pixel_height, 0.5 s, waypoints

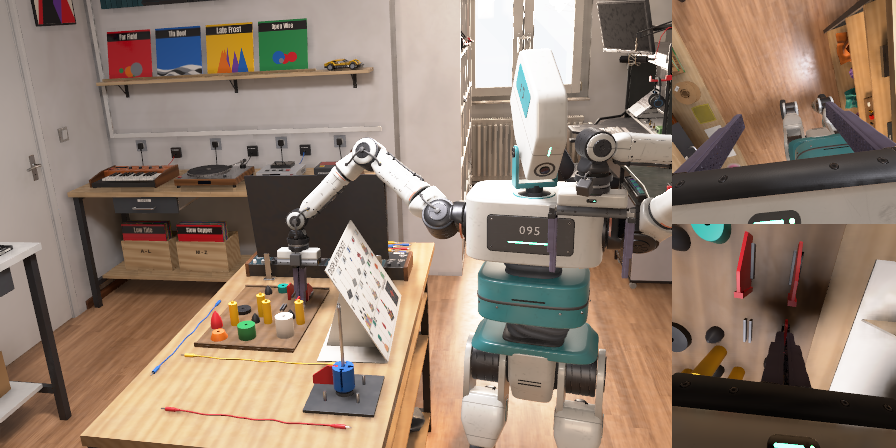R -168 851 1874, -3 99 -13, 97 0 -23, 3. L 486 537 1255, 0 100 0, -92 0 39, 128. Base. Camera 890, -2 31 95, 100 7 0

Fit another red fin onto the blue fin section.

R293273128500486500497 B500500500
